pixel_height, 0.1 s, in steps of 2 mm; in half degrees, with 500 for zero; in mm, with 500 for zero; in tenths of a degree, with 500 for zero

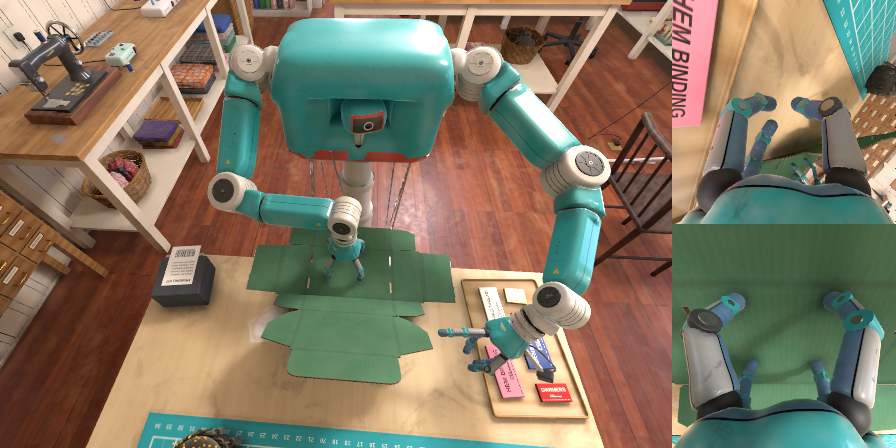R 8 769 418, 0 100 -1, 65 -1 -76, 105, tips 0 -59 123, 60 0 123, 0 60 123, -58 0 123. L 278 725 156, -59 77 -26, -12 -40 -91, 26, tips 0 20 123, 20 0 123, 0 -20 123, -99 0 105. Base. Camera 1683, -2 81 58, 100 2 0

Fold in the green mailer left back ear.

R343263453500500501501t500500500i491500502m500500500r503500501 L473359475504514478499t500500500i500500500m500500500r501500501 B500500500
